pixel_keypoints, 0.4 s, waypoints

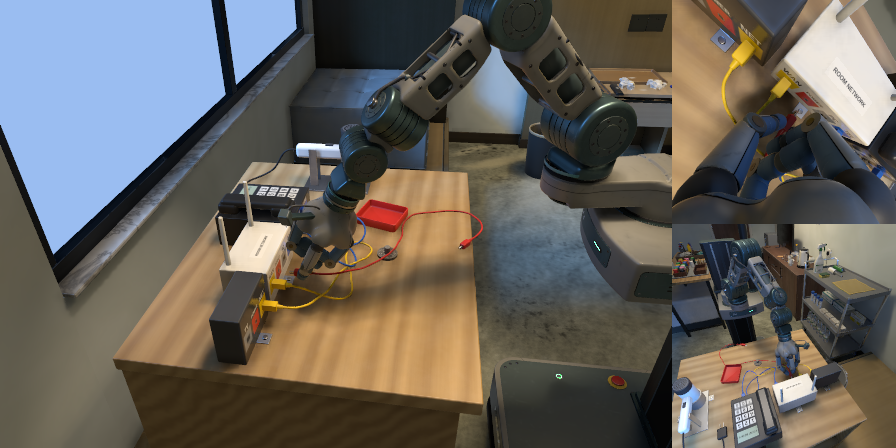R -57 82 960, -38 74 56, 20 -52 83, 7, tips 0 -8 160, -16 0 127, 0 18 159, 23 0 96. Camera 638, -3 -84 -54

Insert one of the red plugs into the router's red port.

R488492500463568503466559497t500516491i496500496m500479489r501500502
